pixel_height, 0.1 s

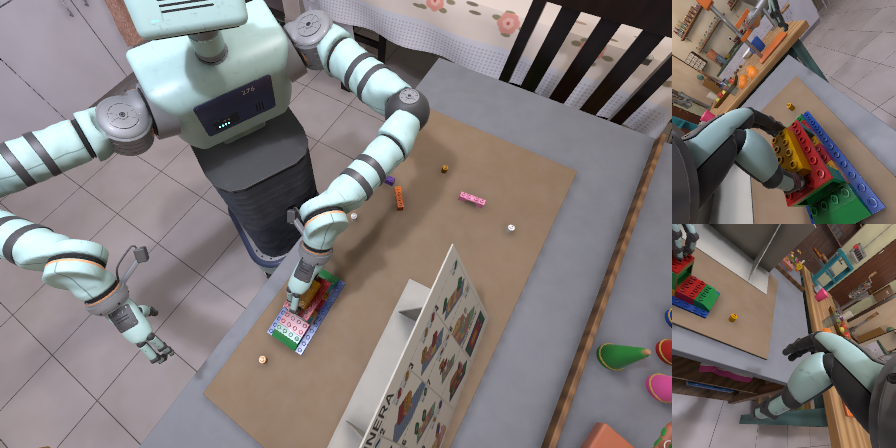R -382 670 103, 0 100 0, 51 0 -86, 76, tips 12 -5 104, 17 84 105, 3 84 105. L -112 721 198, -1 100 -2, 46 2 89, 63, tips 6 -5 103, 18 -80 107, 3 -80 105. Base. Camera 819, -5 90 44, 100 6 0

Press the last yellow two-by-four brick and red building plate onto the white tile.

R159331150500500500501t500500500i500500500m500500500 L303288103500500500510t503508500i500494499m500492500 B500500500
